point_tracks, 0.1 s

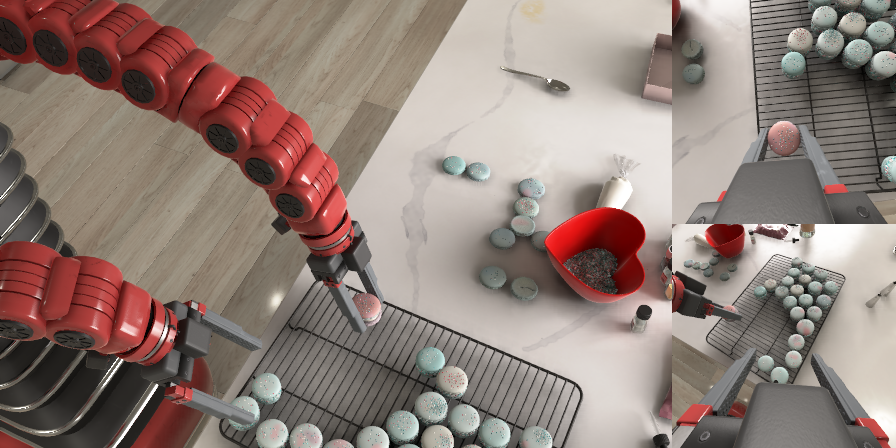R -105 181 937, 61 45 65, -5 84 -53, 80. L 43 120 1121, 35 72 59, -48 68 -55, 43. Camera 988, -3 -64 -77
0: (168.9, 342.1, 0.858)
1: (249.9, 338.5, 0.963)
2: (240.9, 419.5, 0.910)
10: (335.5, 248.4, 1.050)
11: (355.2, 325.7, 1.103)
12: (376.0, 292.3, 1.138)

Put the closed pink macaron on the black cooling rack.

0: (169.0, 341.5, 0.858)
1: (250.1, 338.0, 0.963)
2: (241.1, 418.9, 0.910)
10: (332.6, 253.8, 1.048)
11: (353.0, 330.2, 1.103)
12: (372.9, 298.2, 1.136)
